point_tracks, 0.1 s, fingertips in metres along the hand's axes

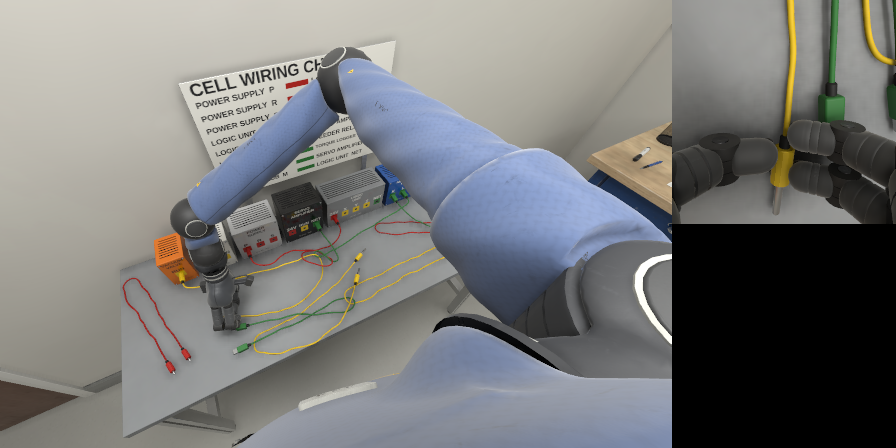R -299 270 831, 2 79 61, 11 61 -79, 6, tips 0 -16 159, 15 12 160, -15 14 160. Base. Head -26 52. Camera 828, 0 -62 -79
0: (221.8, 288.7, 0.758)
1: (233.4, 311.7, 0.842)
2: (231.8, 319.4, 0.821)
3 thumb: (0.000, -0.016, 0.159)
4 index: (0.015, 0.012, 0.160)
5 middle: (-0.015, 0.014, 0.160)
base: (0.000, 0.000, 0.000)
head: (-0.451, 0.899)

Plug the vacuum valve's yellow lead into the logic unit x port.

0: (222.1, 289.0, 0.759)
1: (233.6, 312.2, 0.842)
2: (232.1, 319.5, 0.822)
3 thumb: (0.000, -0.014, 0.158)
4 index: (0.015, 0.010, 0.159)
5 middle: (-0.015, 0.011, 0.159)
head: (-0.452, 0.899)
